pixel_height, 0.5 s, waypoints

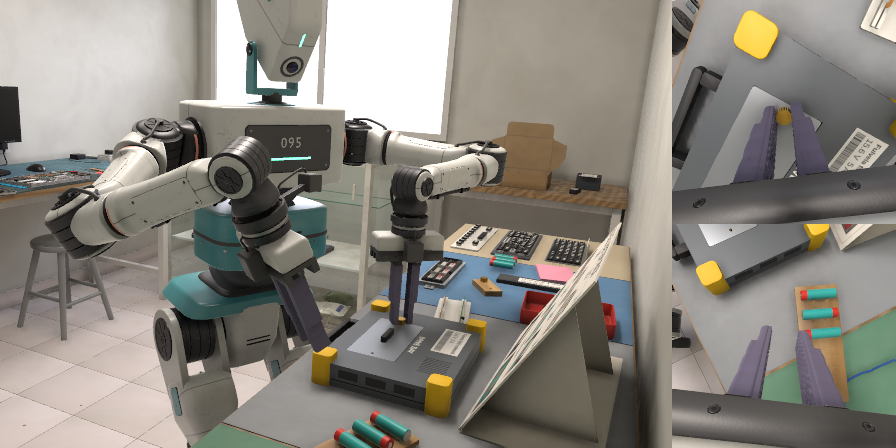R -15 340 771, 36 91 22, 51 0 -86, 28. L 147 434 1089, 0 100 0, 97 0 23, 17. Base. Camera 492, 1 23 97, 100 -5 0

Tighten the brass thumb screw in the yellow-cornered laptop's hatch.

R312334152 L400316058500587500511 B500500500
